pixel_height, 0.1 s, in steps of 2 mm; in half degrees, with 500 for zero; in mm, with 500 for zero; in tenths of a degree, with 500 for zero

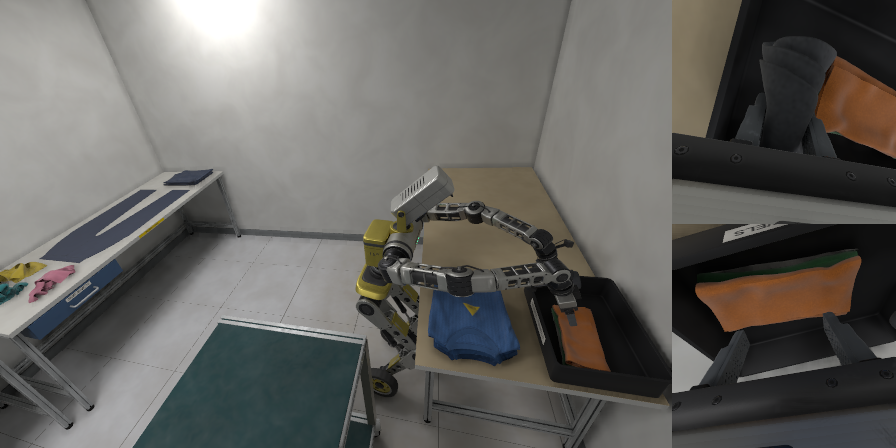R 686 935 748, 40 92 -2, 23 -8 97, 82. L 773 973 940, 43 89 -15, -18 -8 -98, 35. Base. Camera 1913, -7 54 84, 99 13 0

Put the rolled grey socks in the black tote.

R567310489500500500500 L556280463500500500499 B500500500
